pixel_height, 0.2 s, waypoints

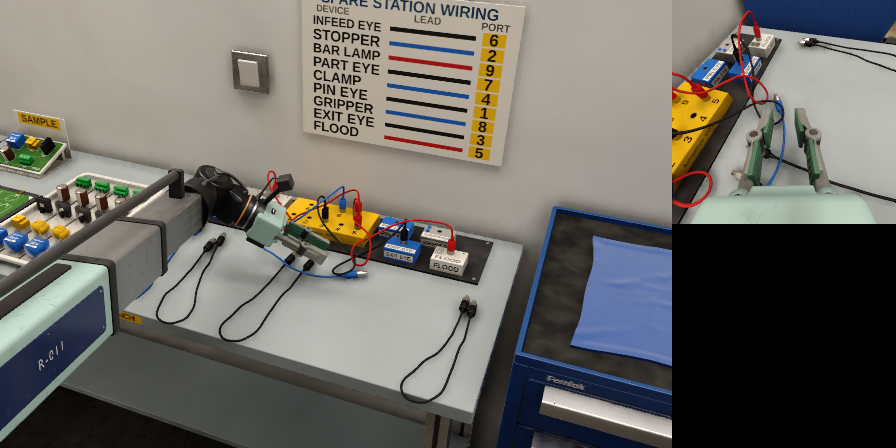R -23 684 1041, 86 50 -5, -6 0 -100, 28. Base. Camera 753, 1 52 86, 100 -1 0

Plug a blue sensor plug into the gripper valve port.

R318253057500501500500
